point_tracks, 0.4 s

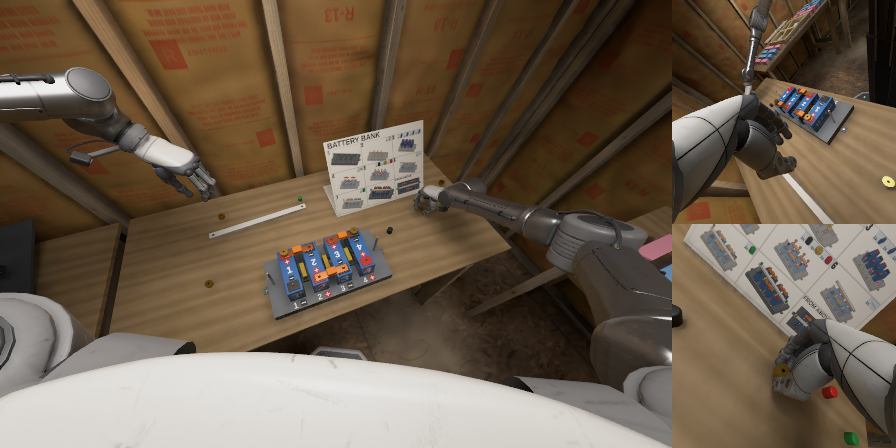R 357 -62 936, 0 56 83, -51 -71 49, 18, tips 16 34 134, 26 68 135, 7 69 135, -11 43 67. L -358 -78 576, 1 57 82, -100 -5 4, 28, tips 15 -29 134, 26 -73 136, 7 -72 135, -11 -43 71. Base. Head 5 55. Camera 762, 0 -57 -82
0: (430.7, 188.4, 0.837)
1: (423.7, 211.3, 0.926)
2: (417.4, 205.2, 0.945)
3: (0.016, 0.034, 0.134)
4: (0.026, 0.068, 0.135)
5: (0.007, 0.069, 0.135)
6: (-0.011, 0.043, 0.067)
10: (166.5, 154.2, 0.478)
11: (186.6, 192.2, 0.577)
12: (204.7, 193.1, 0.575)
13: (0.015, -0.029, 0.134)
14: (0.026, -0.073, 0.136)
15: (0.007, -0.072, 0.135)
16: (-0.011, -0.043, 0.071)
base: (0.000, 0.000, 0.000)
head: (0.093, 0.961)

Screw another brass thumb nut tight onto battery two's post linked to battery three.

0: (433.6, 195.4, 0.777)
1: (425.0, 217.4, 0.872)
2: (420.0, 214.1, 0.881)
3: (0.016, 0.044, 0.132)
4: (0.025, 0.062, 0.134)
5: (0.007, 0.065, 0.133)
6: (-0.011, 0.044, 0.063)
10: (166.1, 154.3, 0.477)
11: (186.4, 192.3, 0.576)
12: (204.4, 193.2, 0.574)
15: (0.007, -0.073, 0.135)
16: (-0.011, -0.044, 0.071)
head: (0.095, 0.961)
